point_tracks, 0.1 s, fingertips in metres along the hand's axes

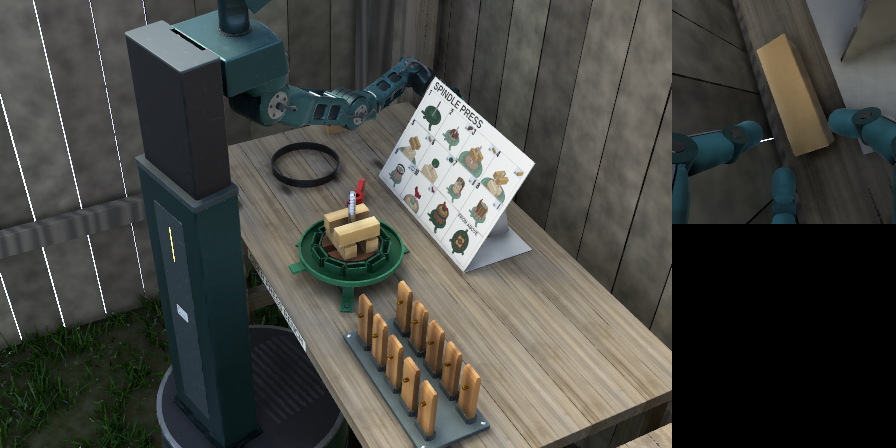R 341 -216 2265, 40 89 23, -76 18 62, 50, tips 0 -27 152, 40 23 153, -23 14 153. Base. Camera 1302, 1 -78 -63
0: (445.0, 102.0, 2.237)
1: (472.6, 139.9, 2.243)
2: (450.3, 146.1, 2.286)
3 thumb: (0.000, -0.027, 0.152)
4 index: (0.040, 0.023, 0.153)
5 middle: (-0.023, 0.014, 0.153)
base: (0.000, 0.000, 0.000)

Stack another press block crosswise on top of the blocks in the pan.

0: (446.2, 109.1, 2.243)
1: (473.6, 147.0, 2.248)
2: (451.4, 153.0, 2.292)
5 middle: (-0.023, 0.013, 0.153)
